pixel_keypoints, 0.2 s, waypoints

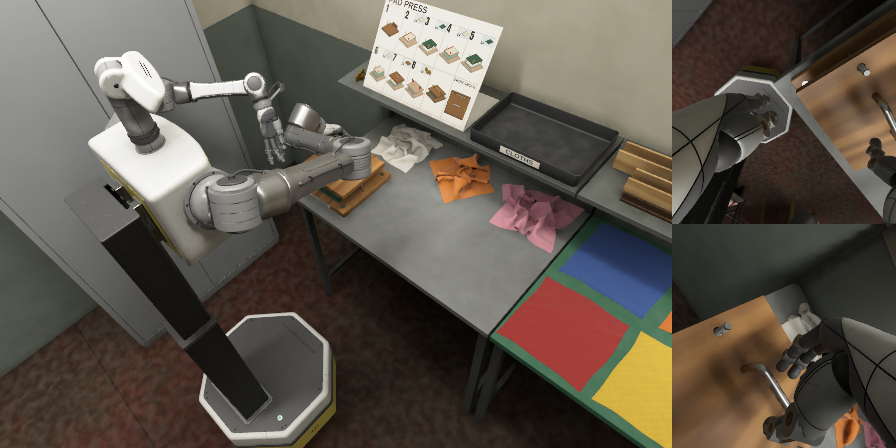R 2 -253 1683, 31 78 54, 53 -61 58, 54, tips 13 15 134, 25 86 136, 6 86 135, -11 87 131. L -165 -279 1622, 64 70 -31, 26 -58 -78, 20, tips 30 -105 101, 28 -153 108, 6 -128 133, -19 -156 105. Base. Camera 2050, -14 -64 -76

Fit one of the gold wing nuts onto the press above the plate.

R488344492493399490505381494t500500500i500500500m500499500r500500500 L432347500453376503451384498t500501500i500497496m500500500r500500501 B500500500
